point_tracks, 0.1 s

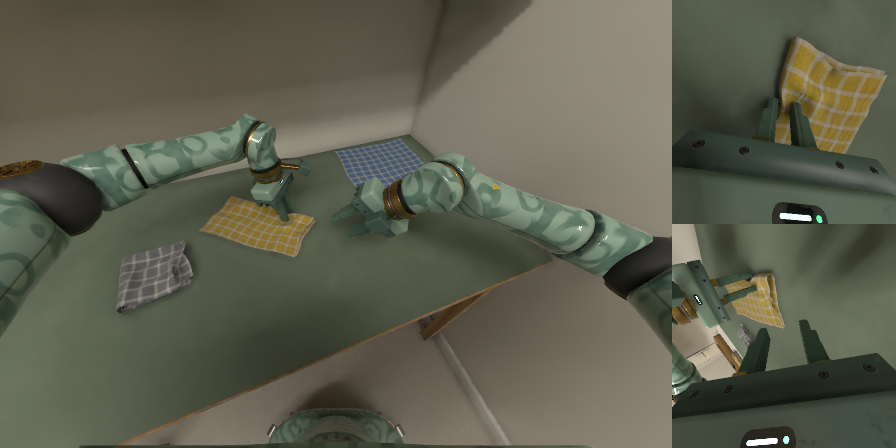R 18 1 479, -69 30 66, 67 61 42, 40. L -132 -28 595, 14 67 73, -26 74 -63, 18. Base. Head 0 50. Camera 1254, 0 -64 -77
0: (391.5, 203.3, 0.400)
1: (334.1, 214.9, 0.467)
2: (352.6, 232.0, 0.492)
10: (269.2, 175.1, 0.508)
11: (282.4, 217.5, 0.584)
12: (288.1, 207.5, 0.607)
base: (0.000, 0.000, 0.000)
head: (0.000, 0.874)

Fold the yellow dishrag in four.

0: (391.4, 203.2, 0.400)
1: (334.1, 214.9, 0.467)
2: (352.6, 231.9, 0.492)
10: (269.3, 176.0, 0.509)
11: (282.8, 217.7, 0.586)
12: (288.0, 208.4, 0.608)
